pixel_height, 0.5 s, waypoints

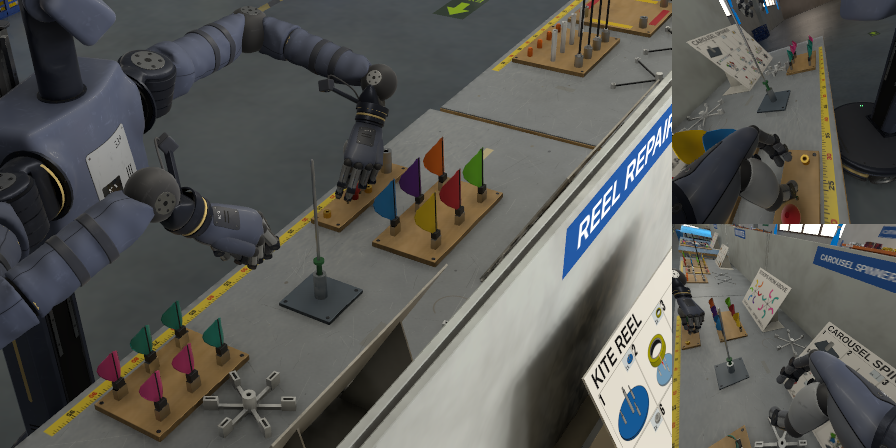R -180 870 1254, -5 91 42, 99 0 11, 33, tips 15 23 124, 24 70 125, 6 70 125, -10 40 66, -21 39 59. L -33 1075 1758, -29 96 2, 7 0 100, 26, tips 15 -26 124, 24 -67 125, 6 -68 125, -10 -40 66, -21 -39 60. Base. Camera 1139, -3 55 83, 100 5 0

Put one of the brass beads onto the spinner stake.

R241251269500500500501t500500500i500500500m500500500r500500500l500500500 L334191067500513500501t500500500i500500500m500500500l500500500 B500500500
